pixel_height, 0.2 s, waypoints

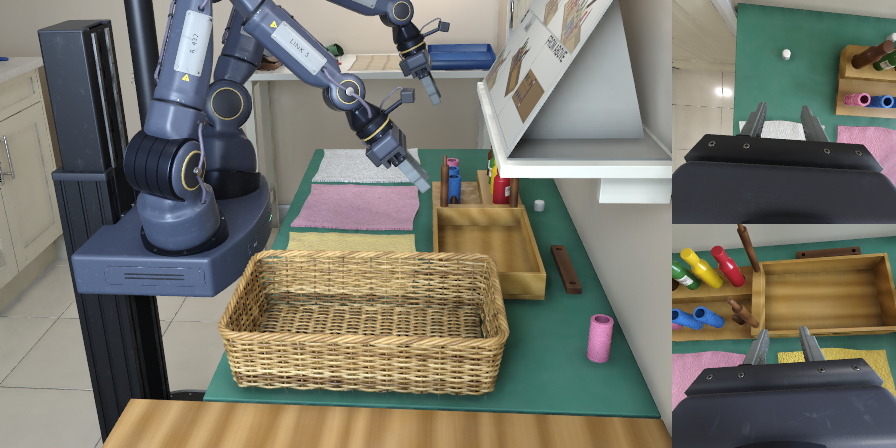R 146 484 1352, 64 77 -4, -7 0 -100, 44. L 227 436 1817, 42 91 -5, -12 0 -99, 49. Base. Camera 611, -1 39 92, 100 4 0

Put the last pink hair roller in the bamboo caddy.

R436187127498513496500 L435096174 B500500500
